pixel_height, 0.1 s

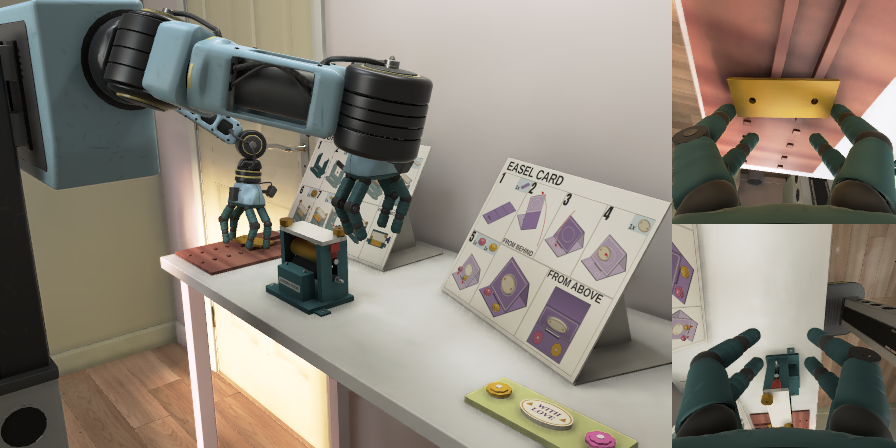R 48 290 1010, -3 100 1, -85 -2 -53, 48, tips 18 -32 131, 19 32 131, -19 32 131, -19 -32 131. L -229 449 1473, -12 98 -14, 77 0 -64, 97, tips 19 56 131, 19 -57 131, -19 -37 131, -19 38 131. Base. Camera 479, -1 27 96, 100 3 0

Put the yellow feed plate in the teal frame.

R399234187498522497501t500500500i500500500m500500500r500500500 L242239031500500500479t500469499i500545497m500534491r500465491
